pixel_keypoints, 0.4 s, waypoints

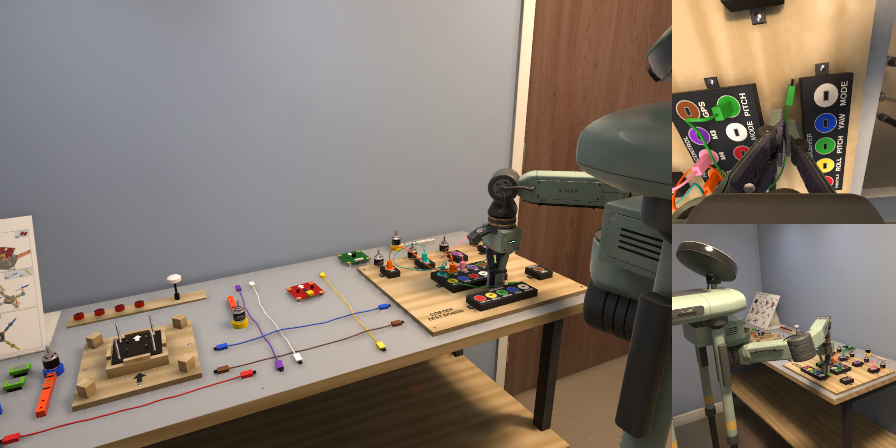R 399 143 1134, 4 95 32, 26 29 -92, 1. Base. Camera 539, -5 -95 -31

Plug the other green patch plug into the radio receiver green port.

R661500491657567488660571494 B500500500
